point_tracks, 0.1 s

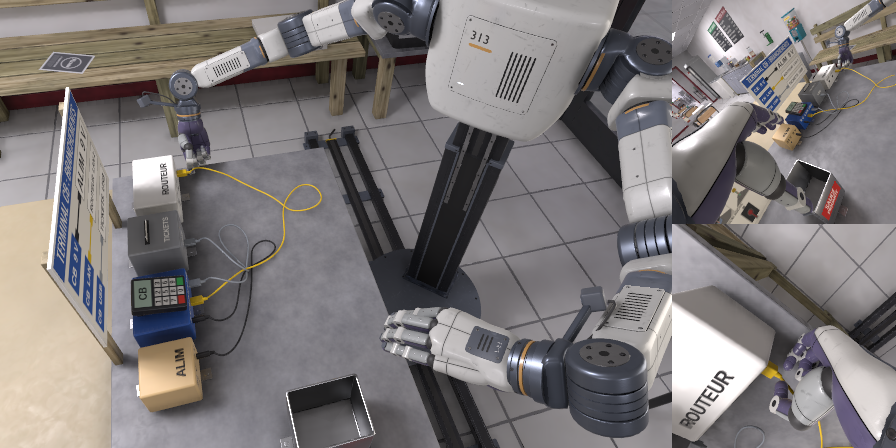R -377 -135 1266, 20 96 -20, -19 24 95, 6, tips 18 32 107, 18 62 108, 6 44 70, -10 40 65, -22 39 57. L 128 162 645, -29 38 88, 82 57 2, 96, tips 15 12 123, 21 -106 124, 4 -106 125, -13 -107 122, -28 -104 102. Base. Camera 1774, 6 -63 -77
0: (185.0, 129.3, 1.290)
1: (190.6, 169.7, 1.253)
2: (191.6, 173.2, 1.278)
3: (0.018, 0.032, 0.107)
4: (0.018, 0.062, 0.108)
5: (0.006, 0.044, 0.070)
6: (-0.010, 0.040, 0.065)
7: (-0.022, 0.039, 0.057)
10: (480.4, 326.9, 0.540)
11: (466.4, 368.7, 0.647)
12: (395.2, 320.1, 0.644)
13: (0.015, 0.012, 0.123)
14: (0.021, -0.106, 0.124)
15: (0.004, -0.106, 0.125)
16: (-0.013, -0.107, 0.122)
17: (-0.028, -0.104, 0.102)
base: (0.000, 0.000, 0.000)

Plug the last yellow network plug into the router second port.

0: (184.3, 123.0, 1.283)
1: (190.6, 163.3, 1.244)
2: (191.6, 168.2, 1.282)
3: (0.017, 0.019, 0.107)
4: (0.017, 0.075, 0.108)
5: (0.006, 0.044, 0.072)
6: (-0.010, 0.040, 0.066)
7: (-0.021, 0.040, 0.059)
10: (479.8, 327.0, 0.540)
11: (465.9, 368.8, 0.647)
12: (394.8, 320.2, 0.644)
